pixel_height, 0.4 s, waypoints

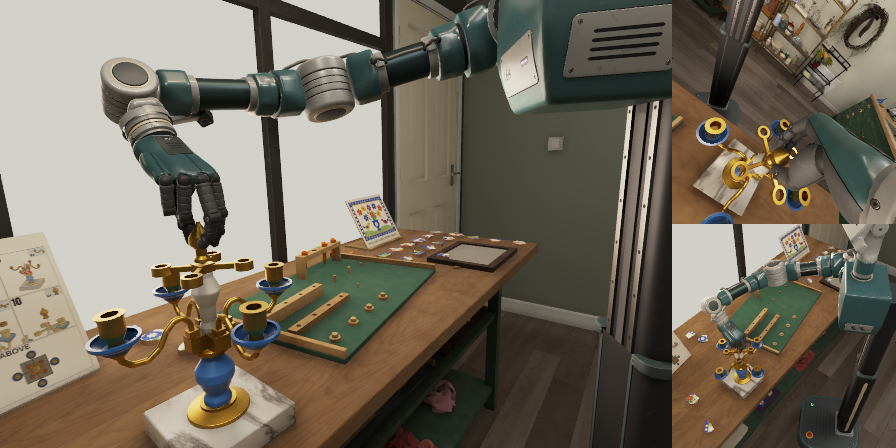R -189 103 488, 0 100 0, 80 0 -59, 23, tips 15 27 124, 24 64 126, 7 65 125, -9 40 59, -21 40 53. Base. Camera 399, -1 19 98, 100 4 0

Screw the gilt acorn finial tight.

R199235296499574501485t502517495i498490497m500493497r499502498l500500499 B500500500
